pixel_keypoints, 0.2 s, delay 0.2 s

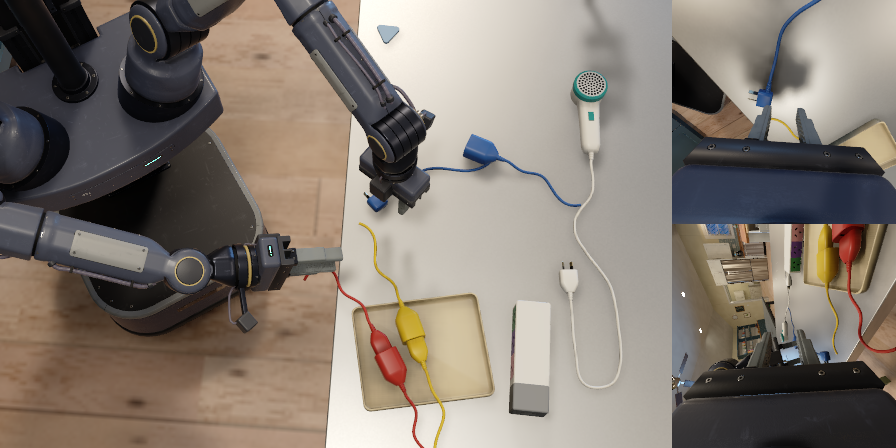R -8 56 1314, 95 -6 30, -25 41 88, 35. L 98 -42 1447, 4 41 91, 76 58 -30, 35. Camera 1401, -4 -37 -93

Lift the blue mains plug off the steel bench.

R419561500 L555386511563450511542416511
